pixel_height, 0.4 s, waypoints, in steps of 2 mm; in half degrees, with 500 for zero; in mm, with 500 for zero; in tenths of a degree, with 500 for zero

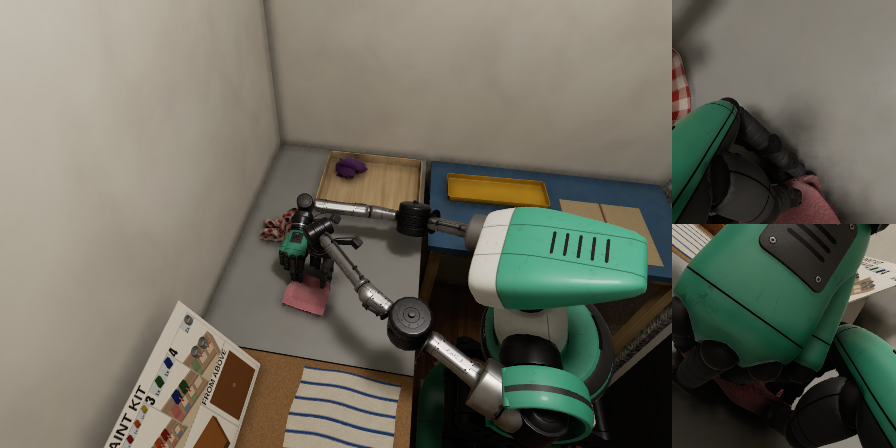R -118 1031 745, -9 88 -46, -17 -47 -87, 4, tips 18 32 125, 25 52 126, 6 48 126, -10 43 56, -22 42 51. L -35 1031 730, -9 88 -46, -15 -47 -87, 3, tips 11 -30 125, 24 -47 125, 7 -48 124, -10 -43 56, -22 -42 51. Base. Camera 1861, 0 73 68, 100 0 0

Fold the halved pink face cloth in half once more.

R295275424500500500497t501537483i494482492m498482489r499500500l500500500 L323279425500501500497t508461483i493515493m498513492r500501500l501501501 B500500500
